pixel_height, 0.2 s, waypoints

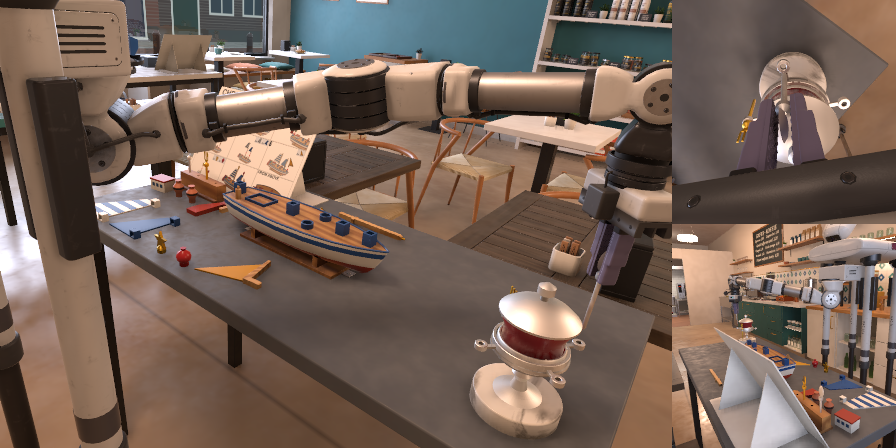R 366 278 545, 0 100 0, 11 0 -99, 12. Base. Camera 502, 3 40 92, 100 -8 0

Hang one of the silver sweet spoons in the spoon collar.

R600276215500500499488
